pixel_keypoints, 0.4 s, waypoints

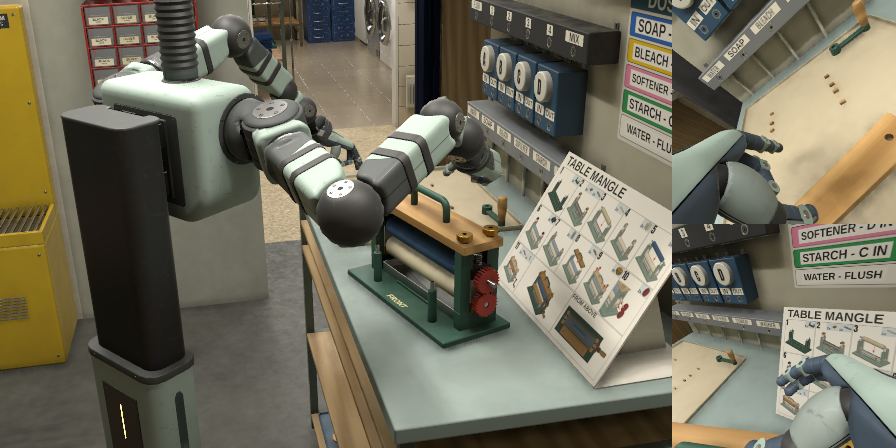R 234 -93 1438, -30 28 91, 95 3 31, 57, tips 12 4 104, 20 74 105, 5 74 105, -8 34 55. L 24 -130 2038, 10 95 29, -84 24 -48, 33, tips 13 -14 105, 18 -93 103, 5 -27 67, -11 -92 102. Base. Camera 1605, -3 -93 -38

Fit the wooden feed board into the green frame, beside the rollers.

R660386500608420499648424500t500500500i500500500m499500500r500500500 L504359500499432499519424501t500499500i500500500m500499497r500501500 B500500500
